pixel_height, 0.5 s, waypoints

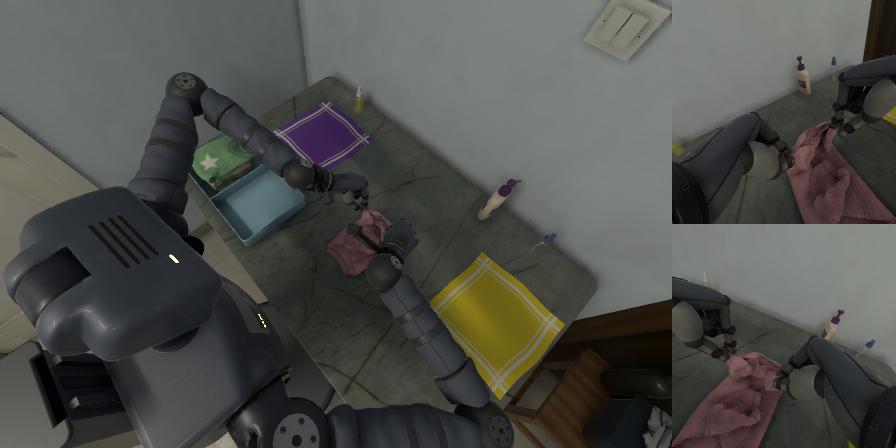R 124 741 334, -14 91 38, 72 -17 67, 0, tips 17 41 125, 17 54 126, 6 45 63, -10 43 56, -22 42 51. L 60 741 418, 33 91 -24, -83 17 -53, 0, tips 16 -38 125, 16 -53 126, 6 -45 63, -10 -43 56, -22 -42 51. Base. Camera 876, -2 90 44, 100 2 0

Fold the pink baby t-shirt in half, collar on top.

R373245111502500498501t500522491i504478491m500500500r500500500l500500501 L349218111502500498500t501479492i505523490m500500500r500500500l501501501 B500500500
